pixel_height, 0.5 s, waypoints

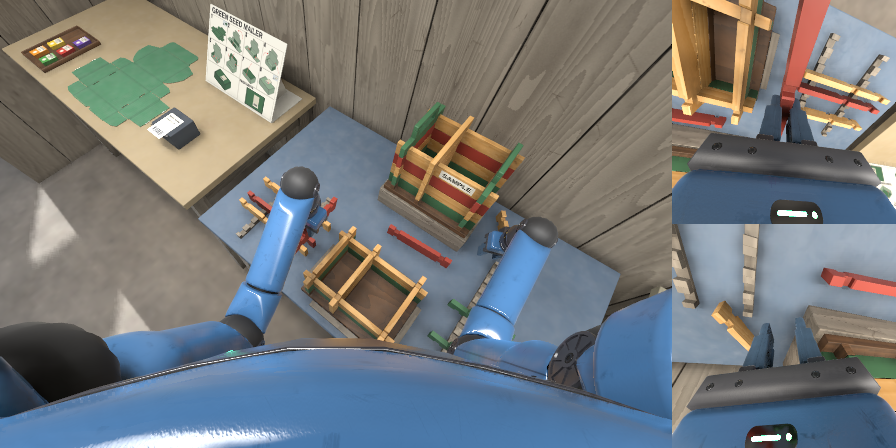R 441 818 341, 1 98 21, -97 -5 25, 33. L -74 730 372, -1 100 6, -85 -4 52, 14. Base. Head 0 62. Camera 927, 0 88 47, 100 0 0

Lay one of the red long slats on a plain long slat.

R511236081510483493500 L322249217502577488486 B500500500
